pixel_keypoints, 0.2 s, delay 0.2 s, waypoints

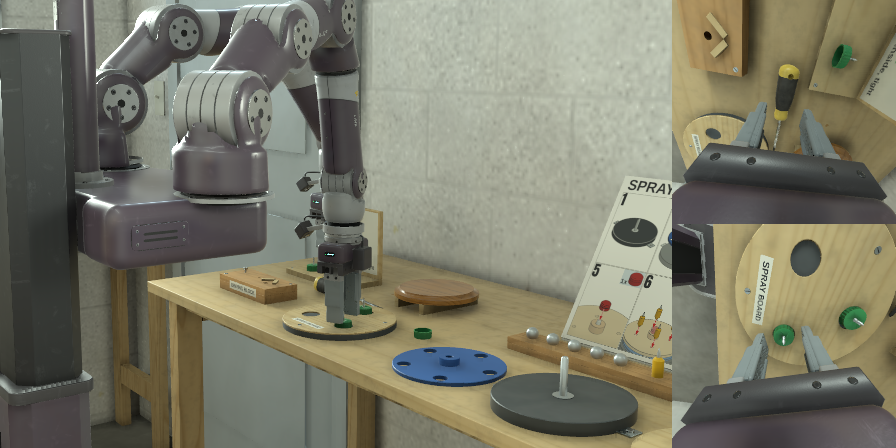R 12 148 1573, 0 99 17, 47 -15 87, 48. L 0 60 1812, -1 99 16, 80 -9 59, 48. Base. Camera 447, 1 -99 -17

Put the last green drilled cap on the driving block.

R507459492 L500454500513542500485547500 B500500500
